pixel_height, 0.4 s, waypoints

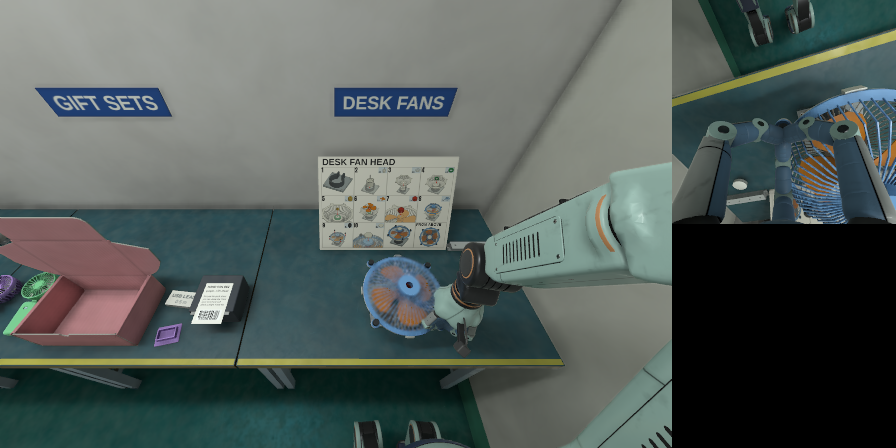R 250 592 218, 0 100 0, -70 0 72, 0, tips 0 -8 130, 7 2 130, -7 3 130. Base. Camera 708, 0 74 67, 100 0 0

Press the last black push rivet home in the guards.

R437319121499500500500t500500502i497502501m503501501
